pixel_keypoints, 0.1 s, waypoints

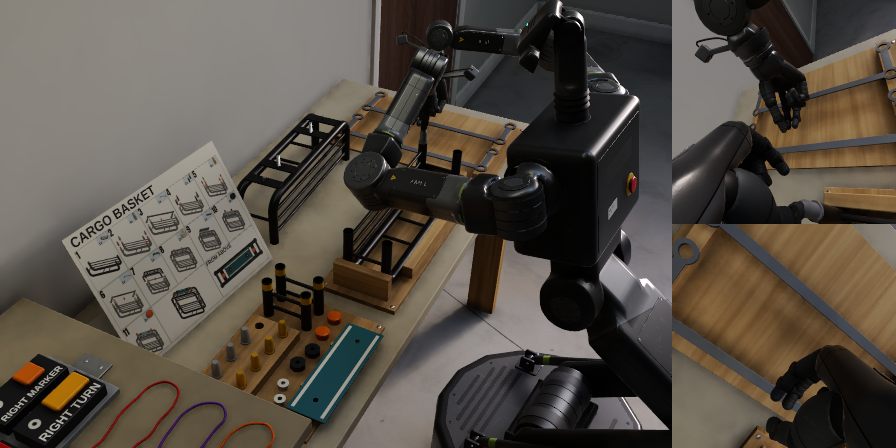R 209 -277 2160, -37 91 -17, 29 29 91, 14, tips 15 32 125, 24 62 126, 6 61 125, -10 40 66, -21 39 59. L 211 -251 1992, 0 80 60, 4 60 -80, 18, tips 14 -23 125, 15 -69 125, 7 -43 74, -10 -40 66, -22 -40 60. Base. Camera 1180, 0 -80 -60

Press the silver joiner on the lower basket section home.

R594281500577339502578344499i500500499m500500500r500500501l500500501 L589283502586353504584344501t501497500i500500501m500500500r500500500l500500499 B500500500
